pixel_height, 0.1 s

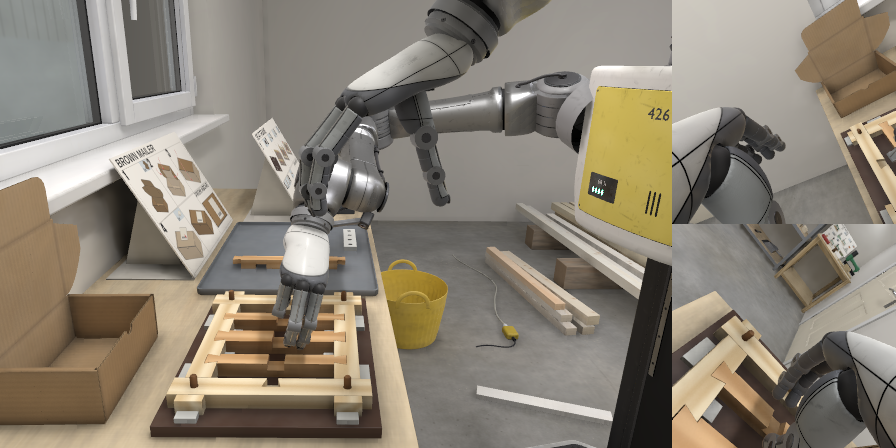R -54 369 641, -25 97 -4, 3 -4 -100, 34, tips 14 25 134, 25 75 136, 7 76 135, -11 43 71. L 41 118 461, 0 100 0, 98 0 22, 104, tips 9 10 133, 25 -112 135, 6 -113 135, -11 -113 131. Base. Camera 448, 0 31 95, 100 -1 0

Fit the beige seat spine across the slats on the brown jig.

R297304098501500496494t500504499i500497499m500498499r500500500 L377193331500500500500 B500500500
